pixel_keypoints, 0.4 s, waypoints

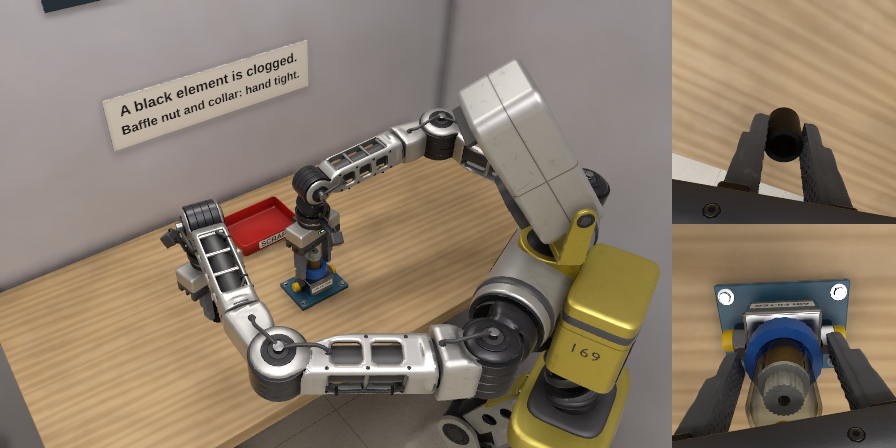R -47 85 1410, 0 77 64, -69 46 -56, 64. L -219 153 1225, 0 76 65, 69 -47 56, 25. Base. Camera 1047, 1 -76 -65

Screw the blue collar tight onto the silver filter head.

R476494500474539506481578494 L373552500389614499372631501 B500500500
